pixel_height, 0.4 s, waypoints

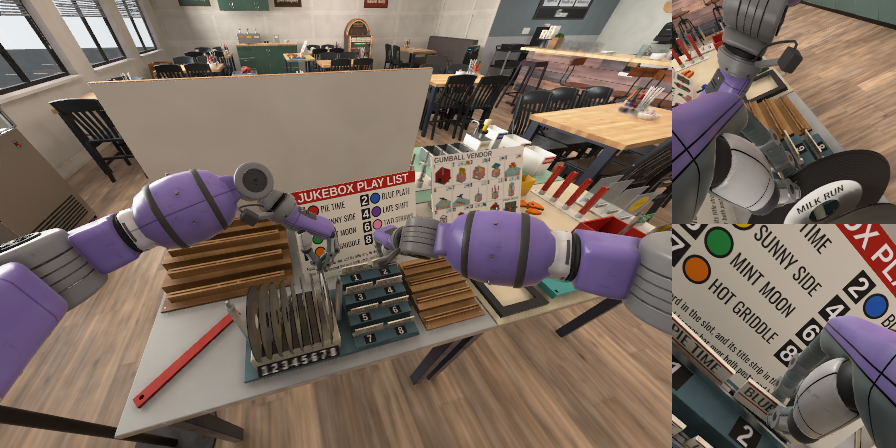R 137 494 402, 14 99 9, -35 -4 94, 0, tips 16 39 124, 21 53 125, 4 52 125, -12 50 122. L -32 400 306, 9 95 -28, -99 5 -15, 0, tips 16 -42 124, 22 -54 126, 5 -54 125, -13 -52 122. Base. Head 6 42. Camera 640, 0 67 74, 100 0 0

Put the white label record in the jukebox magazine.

R383258138498500507500t501514495i499492497m500497498r500499499 L321271211t500486495i499509496m500502499r501502499 B500500500 E500500
